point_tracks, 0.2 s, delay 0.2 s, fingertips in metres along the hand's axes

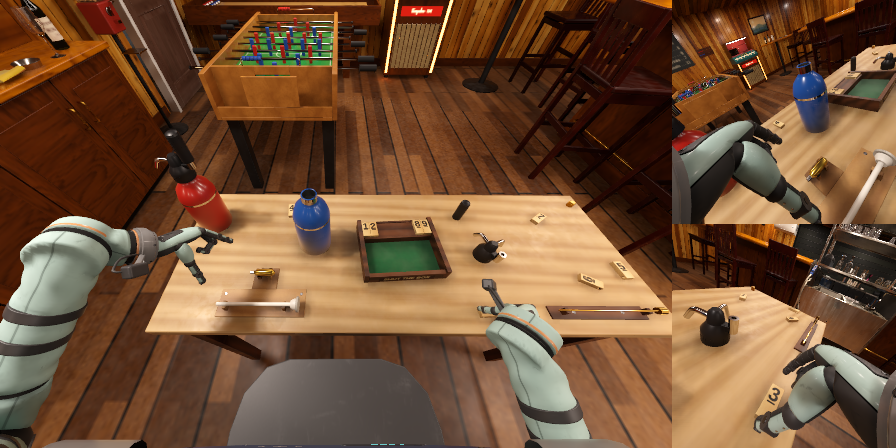R 377 196 521, -2 21 98, 100 -4 3, 42, tips 13 2 105, 12 76 106, 5 36 62. L -257 74 480, 40 65 65, -29 76 -58, 61, tips 13 11 103, 13 -89 104, 5 -37 62. Base. Head 0 46. Camera 581, 0 -60 -80
0: (545.5, 317.1, 0.404)
1: (484.2, 307.7, 0.520)
2: (510.0, 306.3, 0.522)
3 thumb: (0.013, 0.002, 0.105)
4 index: (0.012, 0.076, 0.106)
5 middle: (0.005, 0.036, 0.062)
10: (164.9, 221.2, 0.402)
11: (203.1, 274.5, 0.457)
12: (225.9, 242.3, 0.503)
13 thumb: (0.013, 0.011, 0.103)
14 index: (0.013, -0.089, 0.104)
15 middle: (0.005, -0.037, 0.062)
base: (0.000, 0.000, 0.000)
head: (-0.001, 0.800)

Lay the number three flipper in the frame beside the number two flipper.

0: (543.6, 317.5, 0.408)
1: (483.0, 308.4, 0.524)
2: (508.8, 306.9, 0.526)
4 index: (0.013, 0.076, 0.105)
5 middle: (0.005, 0.036, 0.061)
10: (165.1, 221.1, 0.403)
11: (203.3, 274.3, 0.457)
12: (226.0, 242.4, 0.504)
13 thumb: (0.013, 0.010, 0.103)
14 index: (0.014, -0.089, 0.104)
15 middle: (0.005, -0.037, 0.063)
head: (-0.003, 0.802)
